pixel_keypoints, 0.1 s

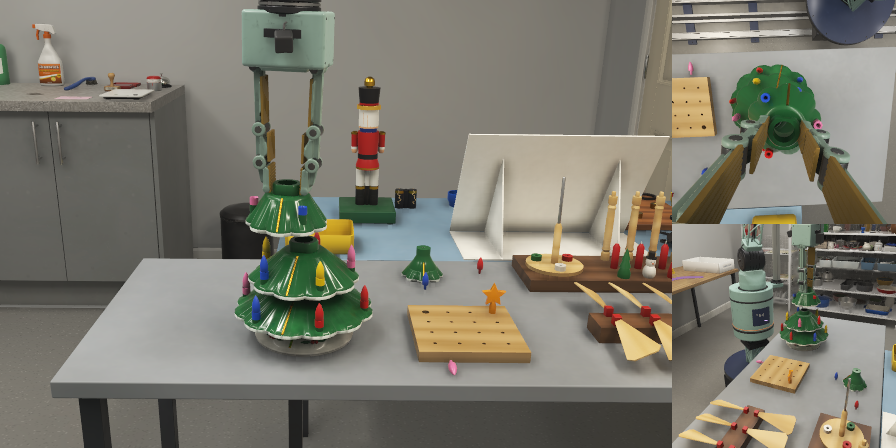R -73 -73 1037, -3 95 30, -98 -8 15, 44. Base. Camera 513, 1 -95 -30

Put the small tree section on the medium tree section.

R464312503481432502448429504 B500500500
